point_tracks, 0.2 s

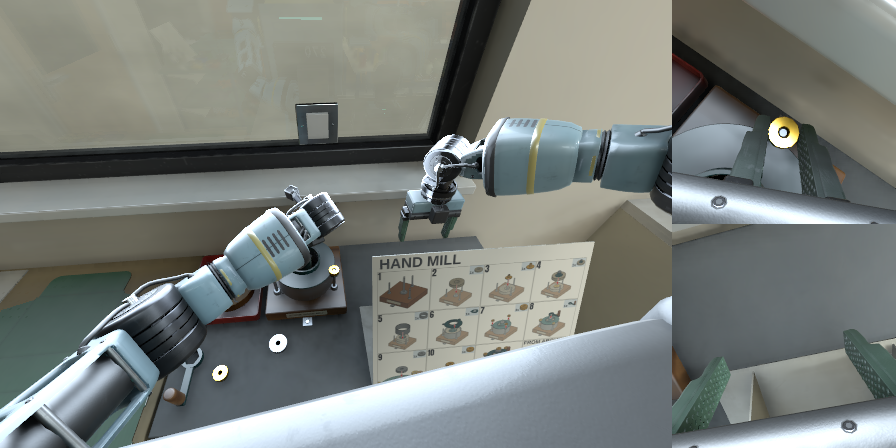R 215 24 645, 1 71 70, 100 -8 6, 98. L -86 25 705, -28 19 94, 88 -34 33, 25. Base. Head -12 45. Camera 1436, 0 -71 -71
0: (434.9, 194.2, 0.561)
1: (398.9, 234.8, 0.641)
2: (446.0, 230.9, 0.648)
10: (311.5, 223.6, 0.593)
11: (310.5, 229.2, 0.713)
12: (295.0, 235.1, 0.698)
base: (0.000, 0.000, 0.000)
head: (-0.210, 0.785)

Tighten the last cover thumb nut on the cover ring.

0: (434.7, 194.2, 0.560)
1: (398.8, 234.8, 0.641)
2: (445.9, 230.9, 0.648)
10: (313.0, 223.7, 0.593)
11: (308.8, 229.8, 0.711)
12: (296.7, 235.0, 0.698)
head: (-0.208, 0.785)
